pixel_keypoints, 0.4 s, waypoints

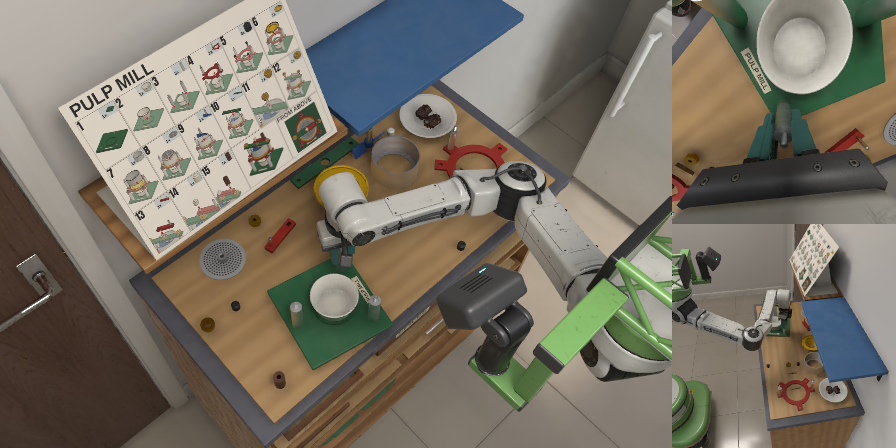R 11 67 1454, 0 53 85, -96 22 -14, 23. Base. Camera 1359, 0 -53 -85

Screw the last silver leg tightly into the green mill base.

R505501500517540500492549499
